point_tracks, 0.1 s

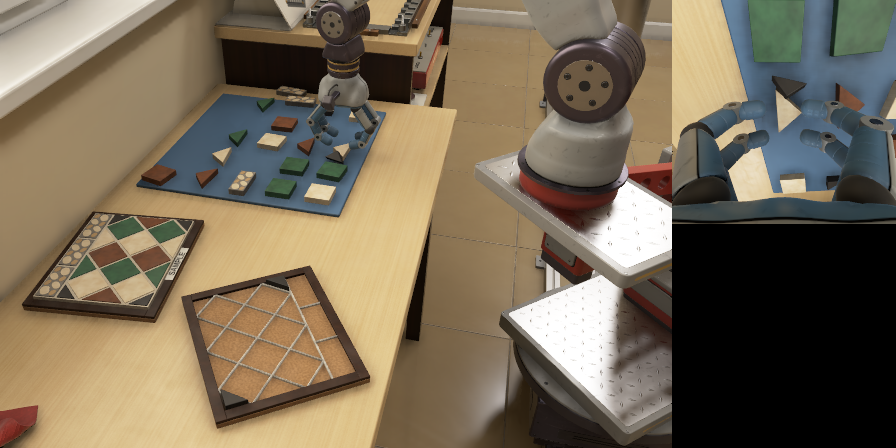R 15 -164 1308, 1 81 59, -94 -19 27, 34, tips 19 -25 131, 18 25 131, -18 25 131, -18 -25 131. Base. Camera 670, 0 -81 -59
0: (342.5, 86.0, 1.237)
1: (355.5, 143.7, 1.300)
2: (330.1, 139.6, 1.315)
3: (0.019, -0.025, 0.131)
4: (0.018, 0.025, 0.131)
5: (-0.018, 0.025, 0.131)
6: (-0.018, -0.025, 0.131)
base: (0.000, 0.000, 0.000)

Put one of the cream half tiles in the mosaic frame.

0: (342.5, 86.1, 1.237)
1: (355.4, 143.9, 1.300)
2: (330.1, 139.9, 1.315)
3: (0.019, -0.024, 0.131)
